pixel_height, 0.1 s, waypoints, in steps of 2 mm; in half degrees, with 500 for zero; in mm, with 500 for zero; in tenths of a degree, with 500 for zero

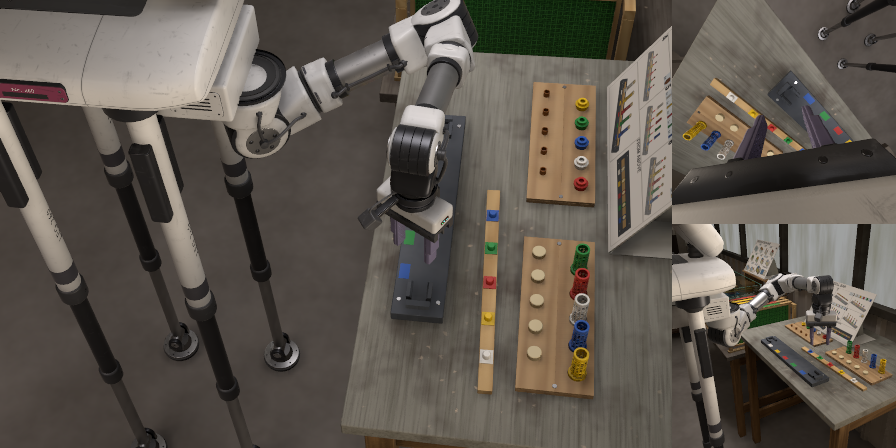R 34 1279 967, 0 100 0, -76 0 64, 50. Base. Camera 2352, -6 78 62, 100 7 0

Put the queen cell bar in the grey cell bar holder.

R444240527500483500500 B500500500
